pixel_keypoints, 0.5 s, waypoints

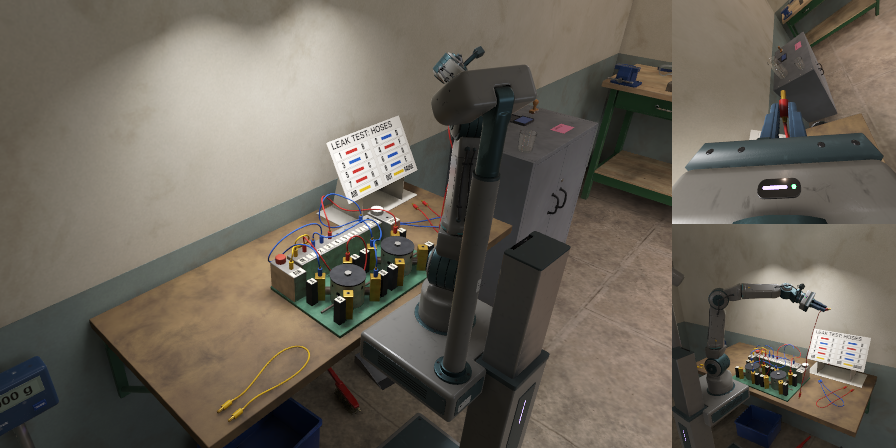R 421 -460 1735, 45 -9 89, 62 74 -25, 12. Base. Camera 1094, 1 -86 -52

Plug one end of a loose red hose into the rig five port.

R614331524617340526619348528 B500500500
